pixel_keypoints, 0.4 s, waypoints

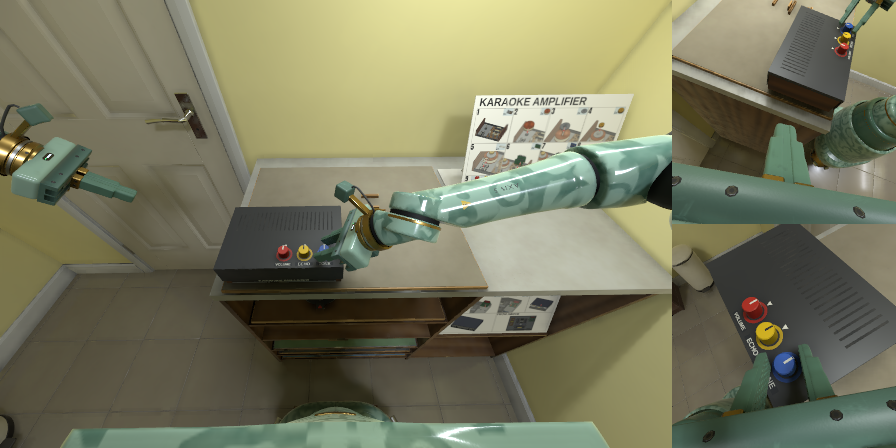R -24 50 478, -66 29 70, 33 -72 61, 32. L -408 -58 451, 70 35 63, 19 75 -63, 0. Base. Head -1 50. Camera 1358, 0 -65 -76

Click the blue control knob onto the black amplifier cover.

R532505482483544487491518481 L200406497290460498294450498 B500500500 E499500
